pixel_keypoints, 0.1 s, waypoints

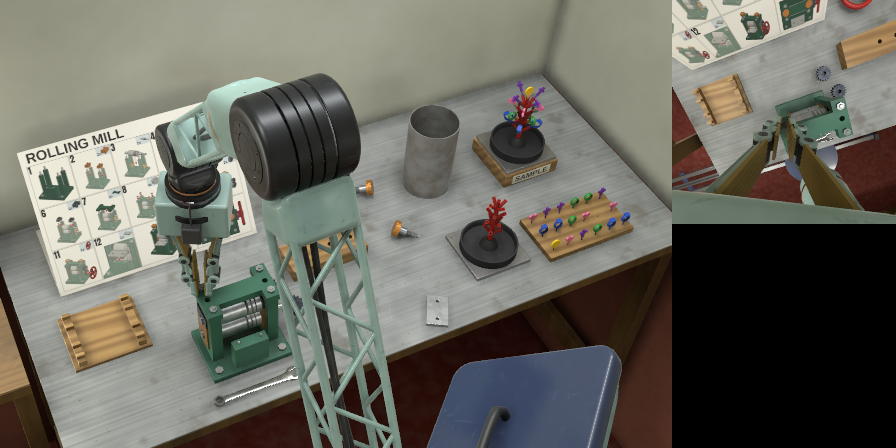R -241 103 1821, -4 67 74, 100 4 2, 12. Base. Camera 1611, 4 -67 -74

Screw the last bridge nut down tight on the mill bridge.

R362517500360577503372586498 B500500500
